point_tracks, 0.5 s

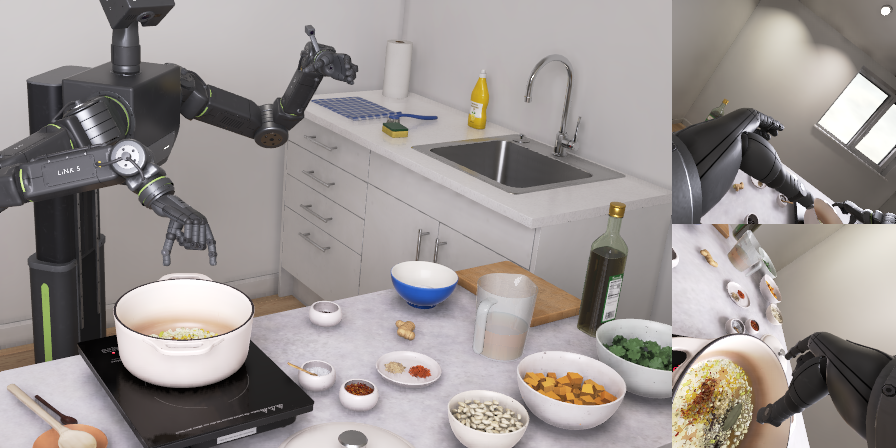R -255 62 1590, 2 100 1, 97 -2 -24, 50, tips 13 -4 104, 12 82 105, 6 36 62, -8 34 56, -18 33 50. L -19 -347 2047, -36 40 -84, -92 -3 38, 81, tips 13 10 103, 18 -89 104, 3 -89 105, -11 -90 102, -24 -88 86. Camera 881, 7 -93 -36
0: (187.2, 190.0, 1.589)
1: (170.1, 259.0, 1.599)
2: (207.7, 258.6, 1.582)
3: (0.013, -0.004, 0.104)
4: (0.012, 0.082, 0.105)
5: (0.006, 0.036, 0.062)
6: (-0.008, 0.034, 0.056)
7: (-0.018, 0.033, 0.050)
10: (345.5, 55.4, 2.148)
11: (306.2, 68.9, 2.066)
12: (347.5, 67.5, 2.027)
13: (0.013, 0.010, 0.103)
14: (0.018, -0.089, 0.104)
15: (0.003, -0.089, 0.105)
16: (-0.011, -0.090, 0.102)
17: (-0.024, -0.088, 0.086)

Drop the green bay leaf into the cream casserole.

0: (180.7, 153.1, 1.600)
1: (166.6, 223.6, 1.607)
2: (208.4, 218.6, 1.585)
3: (0.012, -0.010, 0.103)
4: (0.012, 0.089, 0.104)
6: (-0.008, 0.034, 0.055)
10: (345.5, 55.4, 2.148)
11: (306.2, 68.9, 2.066)
12: (347.5, 67.5, 2.028)
